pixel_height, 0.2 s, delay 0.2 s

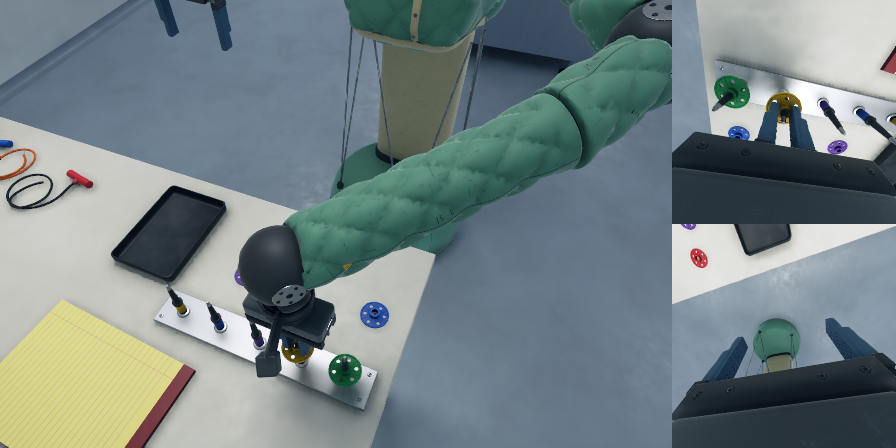R -258 396 753, 0 100 0, -90 0 45, 110. L -75 612 265, 0 100 0, -92 0 39, 17. Camera 695, -2 78 62, 100 3 0

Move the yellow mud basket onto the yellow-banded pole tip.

R197033299500500500500 L286323135500500500483
